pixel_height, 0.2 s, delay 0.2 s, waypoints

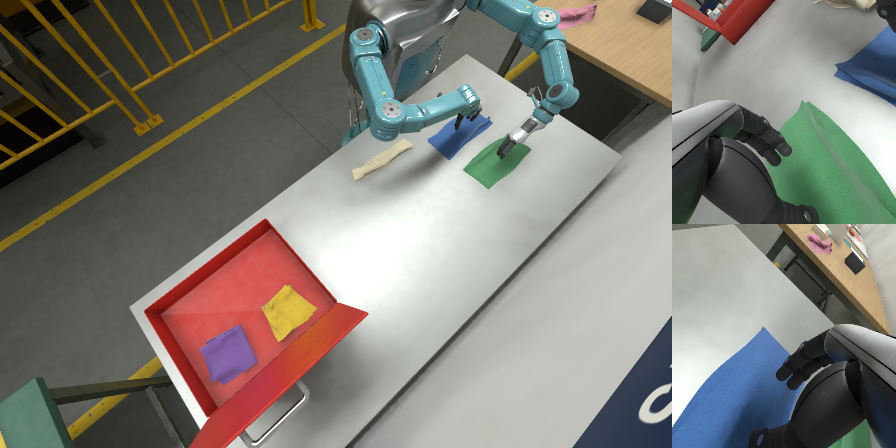R 446 971 819, 0 100 0, 77 0 63, 54, tips 15 12 124, 21 81 126, 4 82 125. L 582 970 693, 0 100 0, 77 0 64, 55, tips 15 -12 124, 21 -82 125, 4 -82 125. Base. Camera 1039, -4 92 39, 100 4 0

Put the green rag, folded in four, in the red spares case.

R461126033500502500499t500500500i500500500m500500500 L501154033500499500499t500500500i500500500m500500500
